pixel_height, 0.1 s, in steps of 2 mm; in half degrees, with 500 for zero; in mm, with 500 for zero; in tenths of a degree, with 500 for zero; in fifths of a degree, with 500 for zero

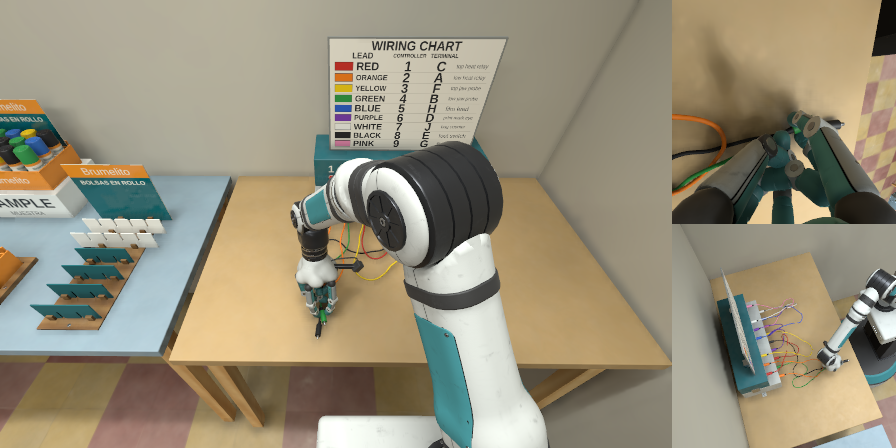R -37 703 414, 7 95 -31, -86 -10 -50, 23, tips 0 25 105, 20 -7 152, 13 18 153, 5 -11 124, 23 9 78. Base. Head 0 45. Camera 1557, 0 71 71, 100 0 0

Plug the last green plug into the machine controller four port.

R320304426501500500504t500503495i495504498m499493498r507494488l498497513
